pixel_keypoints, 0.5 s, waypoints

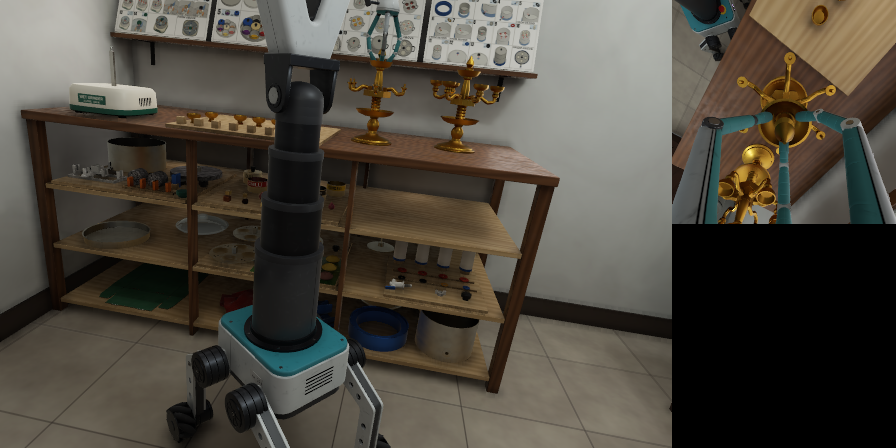R 158 -567 1463, -10 94 33, 7 -33 94, 41, tips 0 -27 200, 23 13 199, -23 13 199. Base. Camera 1016, 10 -94 -33

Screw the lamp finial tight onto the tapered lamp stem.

R549198501548255498541255503t500500499i500500500m500501500 B500500500
